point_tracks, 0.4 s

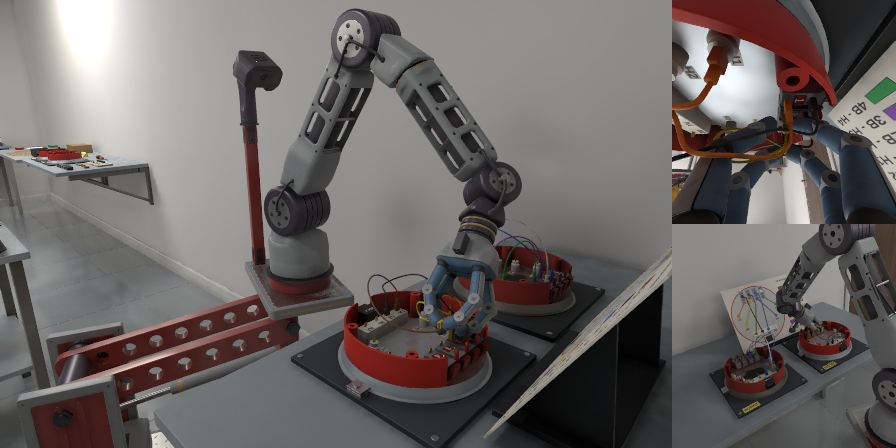R 171 154 678, -39 85 -35, 76 9 -64, 15, tips 18 -15 147, 18 17 141, -18 8 146, -18 -7 146. Base. Camera 414, -2 -96 -27
0: (468.8, 254.6, 0.720)
1: (436.1, 320.6, 0.689)
2: (457.3, 325.9, 0.666)
3: (0.018, -0.015, 0.147)
4: (0.018, 0.017, 0.141)
5: (-0.018, 0.008, 0.146)
6: (-0.018, -0.007, 0.146)
base: (0.000, 0.000, 0.000)

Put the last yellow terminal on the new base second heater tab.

0: (469.8, 255.3, 0.718)
1: (440.4, 322.3, 0.683)
2: (454.5, 325.9, 0.668)
3: (0.018, -0.014, 0.147)
4: (0.018, 0.005, 0.144)
5: (-0.018, -0.043, 0.096)
6: (-0.018, 0.045, 0.093)
